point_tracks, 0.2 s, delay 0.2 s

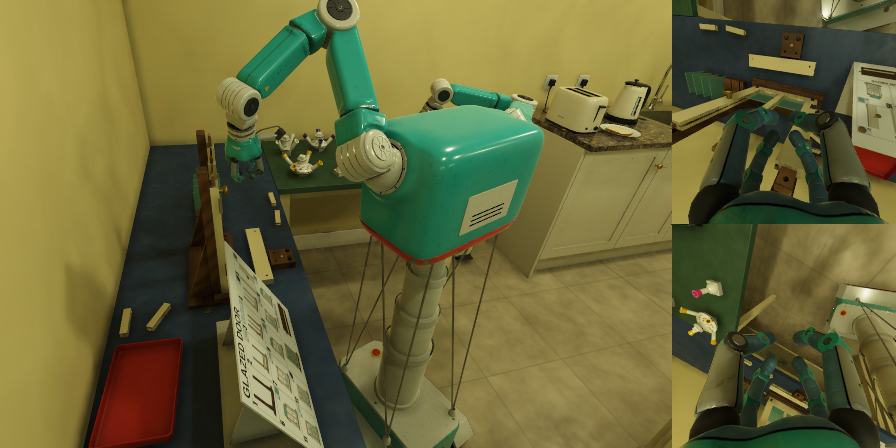R 289 -311 1508, -36 69 63, -8 65 -76, 30, tips 0 -22 123, 22 0 123, 0 22 123, -21 0 123. L -222 -124 975, -12 60 79, 91 38 -15, 19, tips 0 16 123, 17 0 123, 0 -16 123, -17 0 123. Base. Camera 1585, 7 -83 -55
0: (427.0, 113.8, 1.432)
1: (410.7, 137.9, 1.527)
2: (411.6, 144.4, 1.489)
3: (0.000, -0.022, 0.123)
4: (0.022, 0.000, 0.123)
5: (0.000, 0.022, 0.123)
6: (-0.021, 0.000, 0.123)
10: (241.1, 134.4, 0.880)
11: (251.7, 175.4, 0.972)
12: (237.5, 169.7, 0.978)
13: (0.000, 0.016, 0.123)
14: (0.017, 0.000, 0.123)
15: (0.000, -0.016, 0.123)
16: (-0.017, 0.000, 0.123)
base: (0.000, 0.000, 0.000)

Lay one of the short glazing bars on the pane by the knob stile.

0: (427.1, 113.7, 1.432)
1: (410.8, 137.8, 1.526)
2: (411.7, 144.4, 1.488)
3: (0.000, -0.022, 0.124)
5: (0.000, 0.021, 0.123)
10: (241.3, 134.4, 0.879)
11: (251.8, 175.4, 0.971)
12: (237.7, 169.6, 0.977)
14: (0.018, 0.000, 0.123)
15: (0.000, -0.017, 0.123)
base: (0.028, -0.006, 0.228)
